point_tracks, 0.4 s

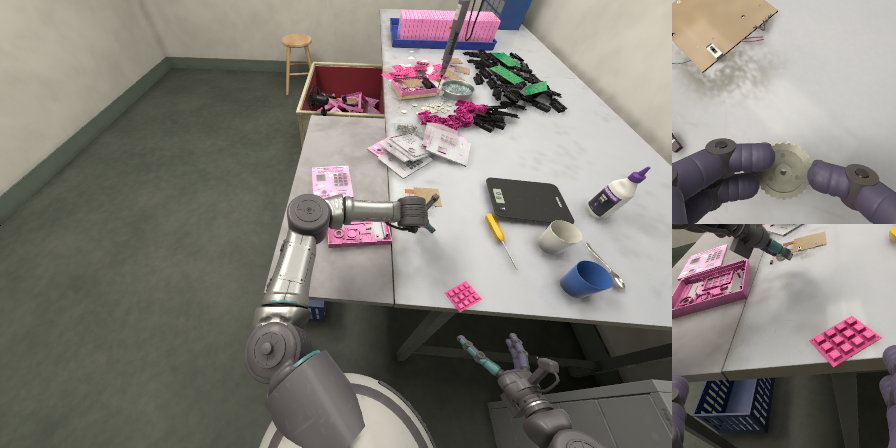R 265 203 454, -11 -49 87, 98 9 17, 83, tips 0 -50 96, 8 49 97, -8 49 97. L 239 -9 720, 44 9 89, 61 70 -37, 16, tips 0 15 85, 8 -9 84, -8 -15 85. Camera 610, 0 -61 -79
0: (543.1, 418.8, 0.350)
1: (461.0, 340.1, 0.445)
2: (513.3, 340.5, 0.463)
3: (0.000, -0.050, 0.096)
4: (0.008, 0.049, 0.097)
5: (-0.008, 0.049, 0.097)
10: (414.4, 214.6, 0.613)
11: (426.6, 224.4, 0.713)
12: (417.1, 215.2, 0.726)
13: (0.000, 0.015, 0.085)
14: (0.008, -0.009, 0.084)
15: (-0.008, -0.015, 0.085)

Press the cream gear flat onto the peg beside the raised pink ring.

0: (543.2, 418.8, 0.350)
1: (461.0, 340.1, 0.445)
2: (513.4, 340.5, 0.463)
10: (389.6, 220.4, 0.601)
11: (396.2, 222.8, 0.714)
12: (389.6, 218.8, 0.719)
13: (0.000, 0.012, 0.083)
15: (-0.008, -0.010, 0.084)
